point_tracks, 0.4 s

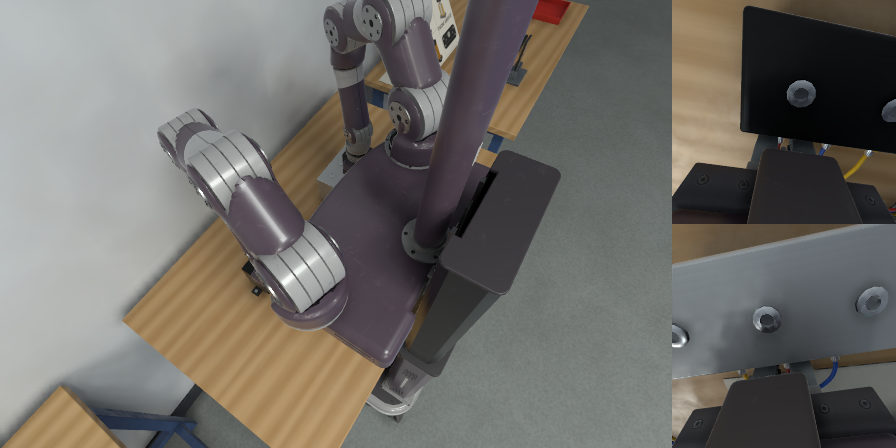R 70 -137 1144, 5 50 86, 55 -74 39, 16. L -154 161 983, 6 51 86, 56 -73 39, 16. Base. Camera 968, -6 -51 -86
0: (357.0, 154.7, 1.041)
1: (354.0, 183.8, 1.137)
2: (360.0, 175.9, 1.152)
10: (268.9, 264.0, 0.880)
11: (282.7, 276.8, 0.990)
12: (274.4, 287.3, 0.976)
base: (0.000, 0.000, 0.000)

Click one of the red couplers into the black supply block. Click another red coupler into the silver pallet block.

0: (357.2, 154.9, 1.040)
1: (353.1, 185.4, 1.134)
2: (361.1, 174.7, 1.153)
10: (269.0, 263.7, 0.880)
11: (284.4, 274.5, 0.993)
12: (272.7, 289.3, 0.973)
base: (-0.001, 0.000, -0.001)
